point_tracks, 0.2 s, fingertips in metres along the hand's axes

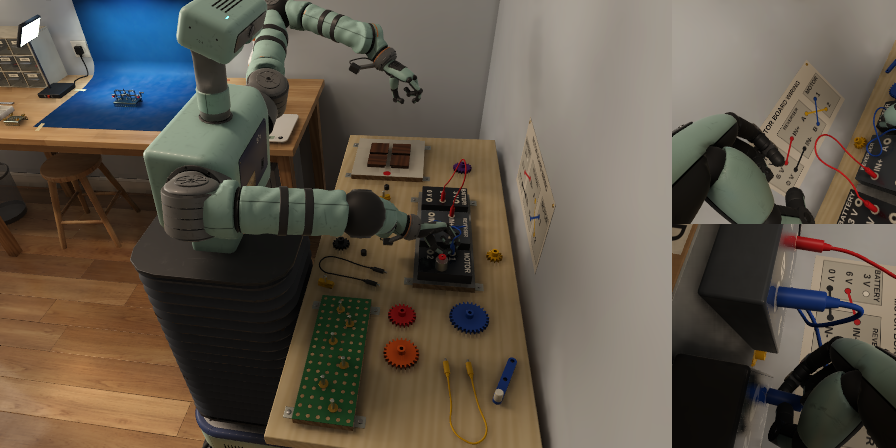R 296 72 1211, 63 78 -5, 76 -59 29, 0, tips 10 32 88, 15 49 93, 6 38 52. L 191 -315 1268, 28 84 46, -72 -14 68, 14, tips 14 -21 91, 14 -59 92, 5 -36 63. Base. Camera 907, -6 -76 -64
0: (422.9, 214.3, 1.217)
1: (450.6, 254.0, 1.208)
2: (456.0, 249.2, 1.214)
3 thumb: (0.010, 0.032, 0.088)
4 index: (0.015, 0.049, 0.093)
5 middle: (0.006, 0.038, 0.052)
10: (397.9, 57.1, 1.213)
11: (402.6, 103.1, 1.280)
12: (413.3, 102.7, 1.257)
13 thumb: (0.014, -0.021, 0.091)
14 index: (0.014, -0.059, 0.092)
15 middle: (0.005, -0.036, 0.063)
base: (0.000, 0.000, 0.000)

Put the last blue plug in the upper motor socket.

0: (423.7, 213.4, 1.217)
1: (451.3, 253.1, 1.208)
2: (456.7, 248.3, 1.214)
3 thumb: (0.017, 0.049, 0.078)
4 index: (0.020, 0.026, 0.077)
10: (398.2, 57.2, 1.212)
11: (402.8, 103.2, 1.280)
12: (413.6, 102.8, 1.257)
13 thumb: (0.014, -0.020, 0.090)
14 index: (0.014, -0.058, 0.091)
15 middle: (0.005, -0.037, 0.062)
